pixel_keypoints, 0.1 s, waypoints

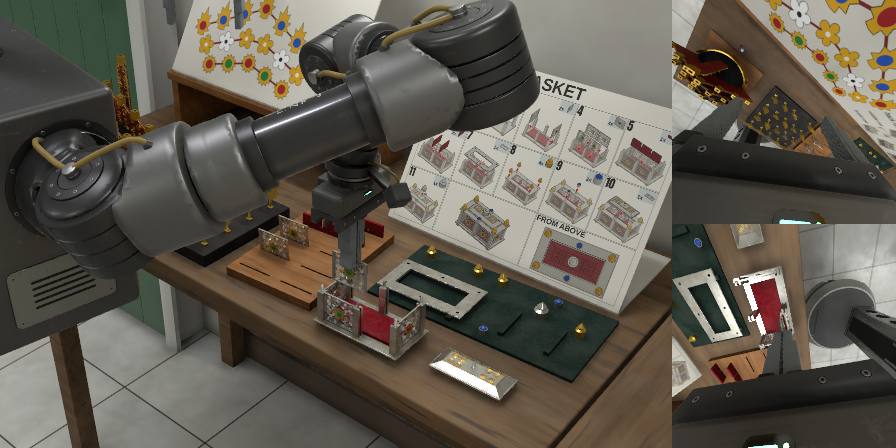R 19 44 1183, -1 85 53, -61 41 -68, 1. L -224 -351 1524, 0 85 52, 98 10 -17, 110. Base. Camera 788, 1 -85 -52

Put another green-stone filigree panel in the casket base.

R542454477543569477536577480 L364113501405197500333189501 B500500500
